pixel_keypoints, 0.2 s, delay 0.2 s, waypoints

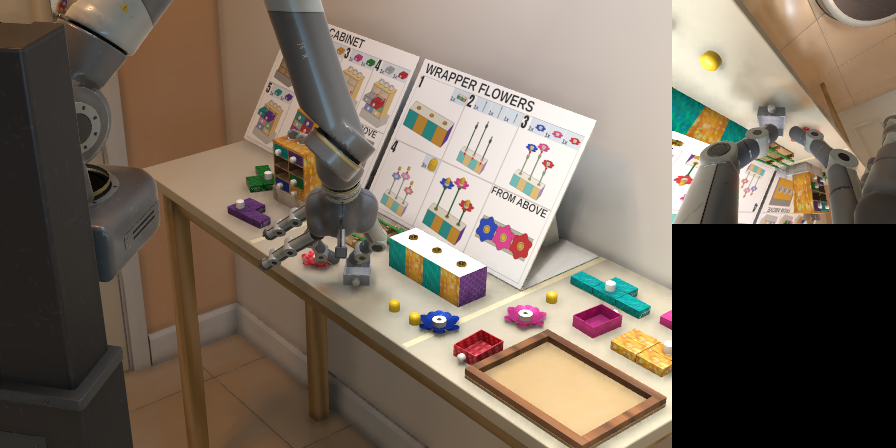R 13 51 1728, 3 59 80, -100 -4 6, 13, tips 0 -19 176, 30 124 157, 0 17 178, -30 124 157. Base. Camera 1680, -2 -89 -45

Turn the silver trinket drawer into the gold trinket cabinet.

R505496515516560514499560514t500502500i500500500m500498500r500500500 B500500501
